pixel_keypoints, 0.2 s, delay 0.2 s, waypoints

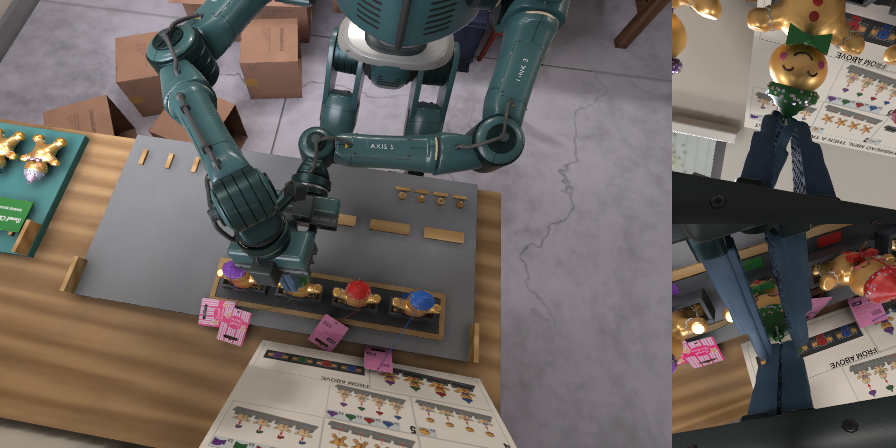R -73 95 581, 15 59 79, 97 8 -25, 1. L -66 71 591, -16 97 -18, 99 16 -5, 15. Base. Camera 746, 1 -35 -94

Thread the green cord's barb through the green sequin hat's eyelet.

R432525500449585499459587501 L472457500465563502453560501 B500501500
